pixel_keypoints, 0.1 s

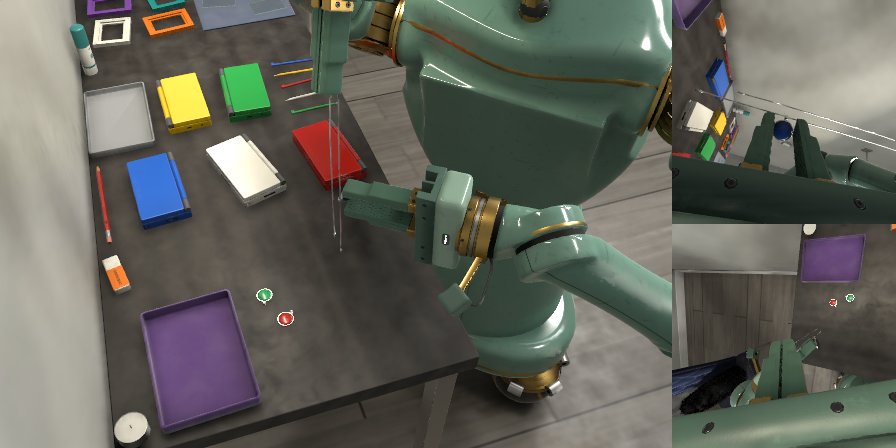R -8 -131 596, -8 92 39, -56 -36 74, 0. L 22 -27 719, -93 -23 27, -8 -61 -79, 21. Camera 1515, -1 -67 -75

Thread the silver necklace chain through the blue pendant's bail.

R500126533498322528484312533 L633466467521411470523445466
